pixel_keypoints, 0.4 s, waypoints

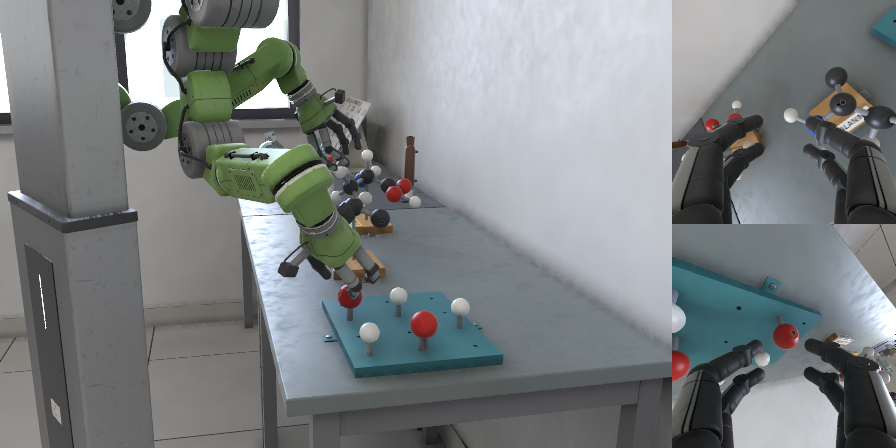R 17 82 1060, 27 56 78, -69 -45 56, 46, tips 18 -31 147, 18 31 147, -18 31 146, -18 -32 146. L 20 -152 1444, 56 75 35, -41 62 -67, 47, tips 18 31 146, 18 -31 146, -18 -31 146, -18 31 146. Base. Camera 444, 0 -97 -26

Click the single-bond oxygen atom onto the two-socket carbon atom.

R492536510524608513494574512t500500500i500500500m500500500 L477330500501409498515382501t500501500i500500500m500500500r500500500 B500500500
